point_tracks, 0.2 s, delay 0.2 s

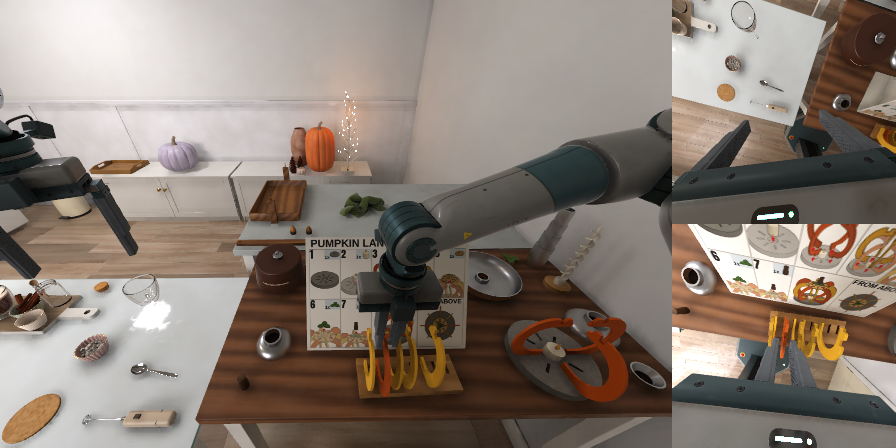R 100 226 470, 0 83 56, 100 -2 4, 19. L -443 59 417, 0 82 57, 91 -23 34, 128. Base. Camera 635, 0 -83 -56
0: (394.2, 298.0, 0.403)
1: (375.6, 337.9, 0.469)
2: (395.3, 337.1, 0.471)
10: (33.2, 195.4, 0.349)
11: (132.9, 245.4, 0.442)
12: (24.7, 269.0, 0.391)
base: (0.000, 0.000, 0.000)

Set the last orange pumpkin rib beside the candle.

0: (391.4, 311.5, 0.424)
1: (374.0, 347.8, 0.490)
2: (392.9, 347.0, 0.492)
10: (33.5, 195.4, 0.349)
11: (133.1, 245.3, 0.442)
12: (25.0, 268.9, 0.391)
